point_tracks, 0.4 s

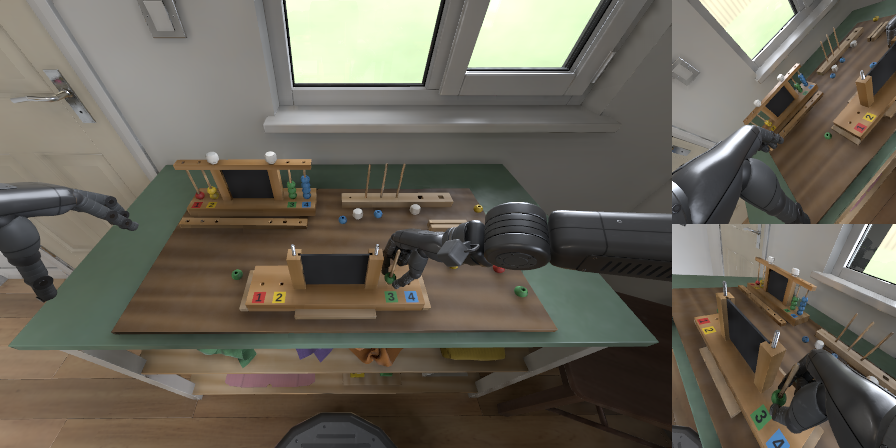R 110 101 479, -32 76 56, -51 -64 58, 10, tips 16 27 125, 16 60 126, 6 44 67, -10 42 60, -22 41 54. L -333 40 325, 0 69 72, -26 70 -67, 96, tips 15 12 123, 21 -106 124, 4 -106 125, -13 -107 122, -28 -104 102. Base. Head 0 37. Camera 486, 0 -69 -72
0: (421.2, 228.2, 0.412)
1: (394.9, 279.2, 0.470)
2: (385.2, 267.7, 0.488)
3: (0.016, 0.027, 0.125)
4: (0.016, 0.060, 0.126)
5: (0.006, 0.044, 0.067)
6: (-0.010, 0.042, 0.060)
7: (-0.022, 0.041, 0.054)
10: (0.9, 179.9, 0.239)
11: (44.4, 290.2, 0.287)
12: (125.6, 222.6, 0.364)
13: (0.015, 0.012, 0.123)
14: (0.021, -0.106, 0.124)
15: (0.004, -0.106, 0.125)
16: (-0.013, -0.107, 0.122)
17: (-0.028, -0.104, 0.102)
base: (0.000, 0.000, 0.000)
head: (-0.001, 0.647)

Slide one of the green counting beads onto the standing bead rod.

0: (420.0, 233.0, 0.420)
1: (392.5, 280.5, 0.481)
2: (386.2, 272.9, 0.493)
3: (0.016, 0.032, 0.124)
4: (0.017, 0.055, 0.124)
7: (-0.021, 0.041, 0.054)
10: (1.3, 179.9, 0.239)
11: (44.6, 290.2, 0.287)
12: (125.8, 222.6, 0.365)
